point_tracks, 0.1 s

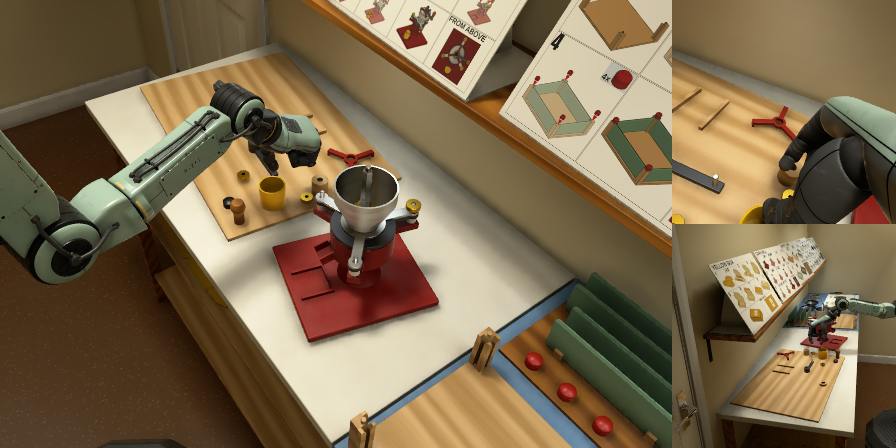R -100 -130 1206, -18 48 86, 88 -32 36, 21, tips 19 28 148, 20 84 150, 8 52 90, -13 48 79. Base. Camera 885, 3 -70 -71
0: (292.4, 122.4, 1.103)
1: (276.6, 162.1, 1.199)
2: (294.7, 156.5, 1.214)
3: (0.019, 0.028, 0.148)
4: (0.020, 0.084, 0.150)
5: (0.008, 0.052, 0.090)
6: (-0.013, 0.048, 0.079)
base: (0.000, 0.000, 0.000)

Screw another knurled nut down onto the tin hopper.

0: (269.6, 122.0, 1.131)
1: (256.2, 160.6, 1.227)
2: (274.5, 155.4, 1.241)
3: (0.018, 0.029, 0.148)
